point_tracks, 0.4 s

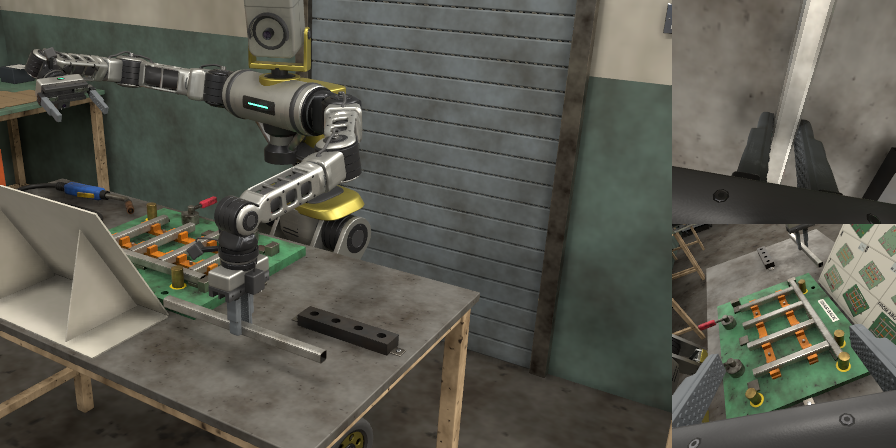R -610 -268 1812, 64 64 -43, -70 25 -67, 110. L -171 181 1359, -2 93 36, 54 -30 79, 20. Base. Camera 726, 2 -93 -36
0: (56.2, 83.0, 1.863)
1: (104.7, 106.8, 1.855)
2: (54.4, 115.1, 1.768)
10: (238.0, 262.6, 1.316)
11: (247.1, 319.2, 1.375)
12: (232.9, 328.1, 1.344)
base: (0.000, 0.000, 0.000)

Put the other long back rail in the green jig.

0: (56.3, 83.1, 1.864)
1: (104.8, 106.9, 1.855)
2: (54.5, 115.2, 1.769)
10: (231.7, 224.9, 1.365)
11: (237.2, 282.9, 1.417)
12: (230.3, 286.8, 1.401)
